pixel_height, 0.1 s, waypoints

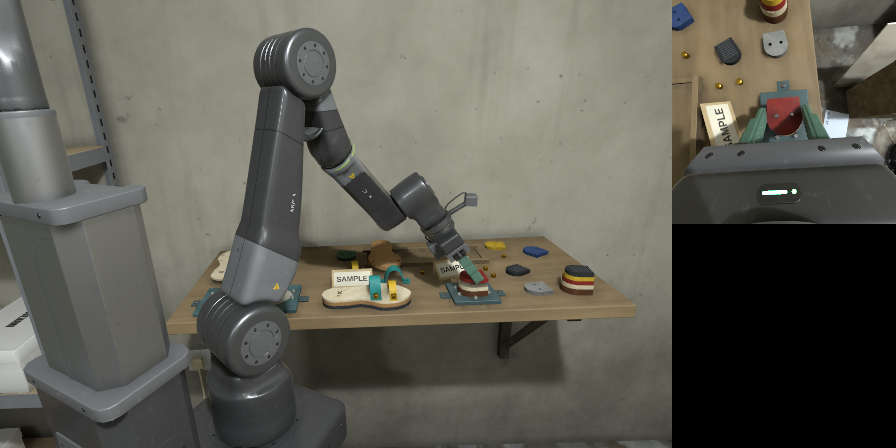R 281 401 819, 58 82 -1, -1 -1 -100, 50. Base. Camera 461, -2 32 95, 100 6 0

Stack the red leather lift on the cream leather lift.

R471277044501500501490 B500500500
